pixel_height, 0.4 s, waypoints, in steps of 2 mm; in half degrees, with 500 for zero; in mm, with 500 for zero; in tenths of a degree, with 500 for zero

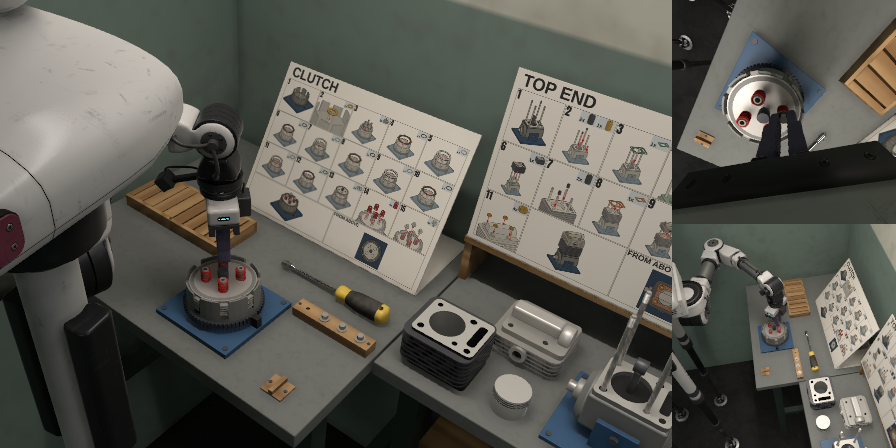R -138 740 913, 1 100 0, -20 0 98, 10. Base. Camera 1643, 4 59 80, 100 -6 0

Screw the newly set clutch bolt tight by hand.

R222254448500491502490 B500500500
